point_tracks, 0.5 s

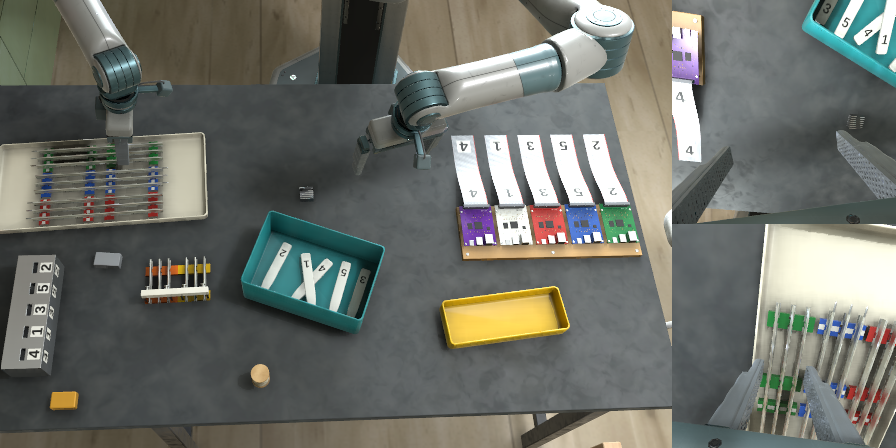R -448 -160 1507, -21 45 87, 11 89 -43, 50. L 107 -127 1381, -11 28 95, -95 27 -19, 128. Base. Camera 1349, 6 -43 -90
0: (119.6, 113.7, 1.403)
1: (122.6, 132.8, 1.522)
2: (122.0, 161.0, 1.492)
10: (402.7, 132.4, 1.267)
11: (354.1, 166.9, 1.368)
12: (425.6, 147.8, 1.395)
base: (0.000, 0.000, 0.000)

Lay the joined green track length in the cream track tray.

0: (105.7, 76.3, 1.297)
1: (110.5, 86.8, 1.431)
2: (108.8, 144.0, 1.372)
10: (403.0, 132.7, 1.267)
11: (354.4, 167.1, 1.368)
12: (425.8, 148.1, 1.396)
